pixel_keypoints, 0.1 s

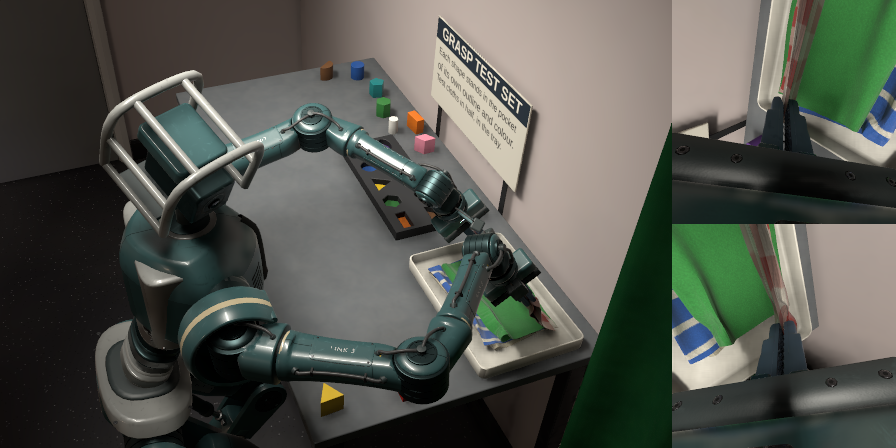R 386 150 1564, 56 48 67, 76 -62 -19, 3. L 315 28 1704, 56 48 68, -75 63 18, 4. Base. Camera 1247, 0 -75 -66

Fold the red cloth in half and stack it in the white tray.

R659576501676623502687610502 L612484501629532501640518501 B500500500
